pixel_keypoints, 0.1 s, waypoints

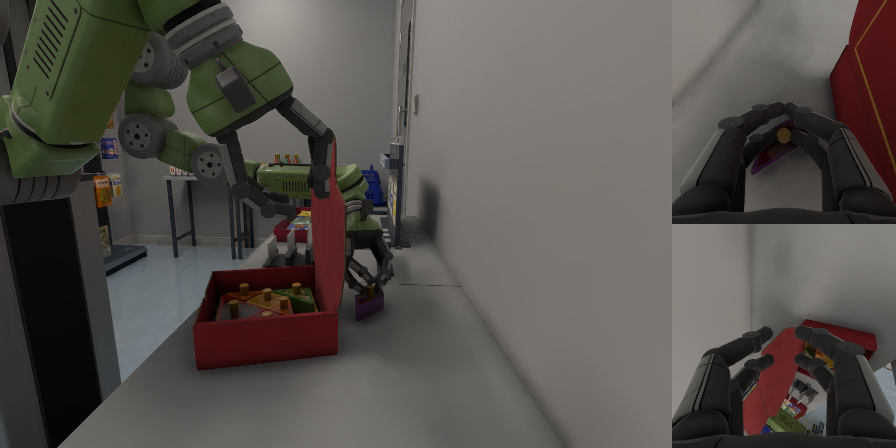R -39 -34 387, 44 76 48, -85 52 -5, 24, tips 18 -20 146, 18 20 147, -18 20 147, -18 -20 146. L 67 110 686, 16 81 -57, -98 5 -21, 0, tips 18 6 146, 18 -7 146, -18 -14 146, -18 15 146. Base. Camera 1083, 1 -97 -23

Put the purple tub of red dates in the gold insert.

R399293500482434500443469500t500500500i500500499m500500501r500500500 L525501497532578496542577496t500497499i500503498m500504498r500496498 B500500500
